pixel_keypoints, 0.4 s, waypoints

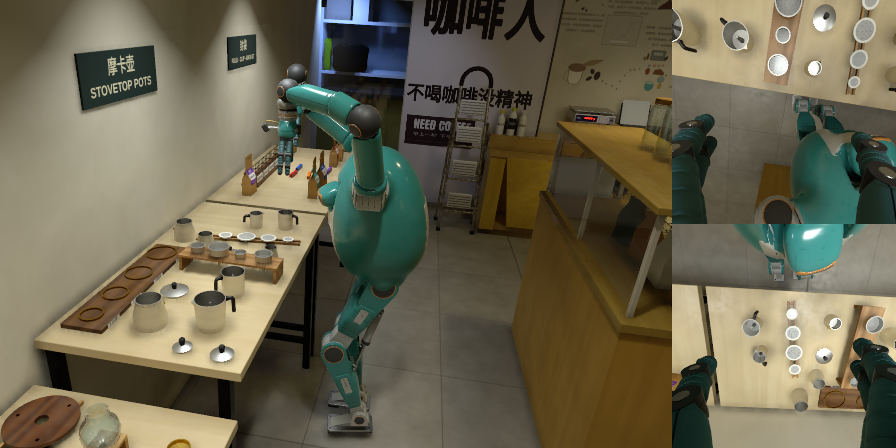R -153 -325 1917, -5 92 39, -7 38 -92, 126, tips 0 -75 146, 12 74 147, -12 74 147. L -159 -195 1652, -5 92 39, 7 -38 92, 126, tips 0 75 145, 12 -74 147, -12 -74 147. Base. Camera 1734, 5 -92 -39

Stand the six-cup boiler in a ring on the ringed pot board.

R460323499461364499456377499 L451355499454401499447419499 B515533513
